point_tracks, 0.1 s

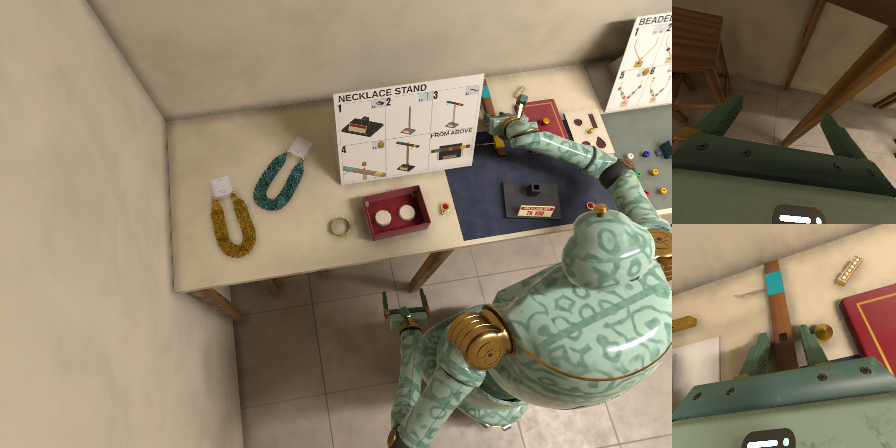R 515 -351 1465, -10 -47 88, 99 -10 6, 42. L 219 230 1467, -4 -65 76, 100 -9 -3, 110. Base. Camera 2109, 0 -33 -94
0: (509.5, 125.6, 1.360)
1: (483.9, 116.2, 1.463)
2: (502.4, 114.5, 1.467)
10: (408.1, 323.7, 1.376)
11: (422.0, 291.8, 1.465)
12: (382.2, 295.3, 1.469)
base: (0.000, 0.000, 0.000)

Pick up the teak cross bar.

0: (508.3, 126.3, 1.369)
1: (482.9, 116.8, 1.472)
2: (501.3, 115.1, 1.476)
10: (408.2, 323.7, 1.376)
11: (422.0, 291.8, 1.465)
12: (382.2, 295.3, 1.469)
